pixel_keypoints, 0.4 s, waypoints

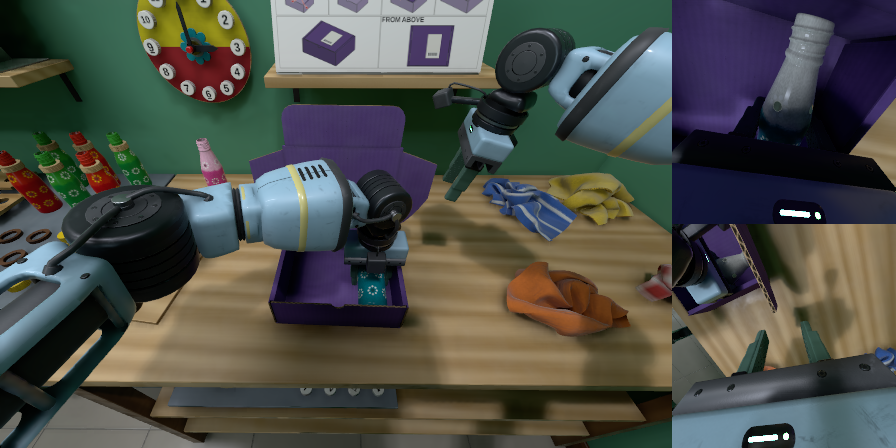R 217 -73 485, -18 65 74, 21 -71 68, 46. L 70 114 541, 0 73 68, 100 2 -2, 53. Base. Head 0 43. Camera 1251, 0 -73 -68

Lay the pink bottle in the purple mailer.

R653352500 L539520501553581501511578502 B500500500 E499500
